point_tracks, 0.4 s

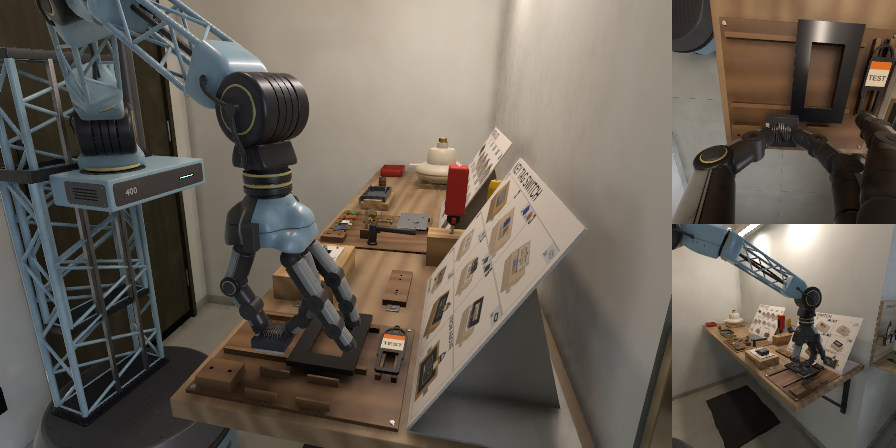R -81 129 584, 1 95 30, 97 6 -24, 23, tips 0 -25 176, 30 100 173, 0 22 178, -30 105 172. Base. Camera 384, -1 -95 -30
0: (270.1, 234.3, 0.548)
1: (260.5, 315.7, 0.589)
2: (290.3, 319.4, 0.579)
3: (0.000, -0.025, 0.176)
4: (0.030, 0.100, 0.173)
5: (0.000, 0.022, 0.178)
6: (-0.030, 0.105, 0.172)
base: (0.000, 0.000, 0.000)

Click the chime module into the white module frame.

0: (290.1, 201.2, 0.633)
1: (284.8, 274.6, 0.673)
2: (302.1, 276.3, 0.666)
3: (0.000, -0.019, 0.174)
4: (0.030, 0.095, 0.176)
5: (0.000, 0.012, 0.175)
6: (-0.030, 0.109, 0.170)
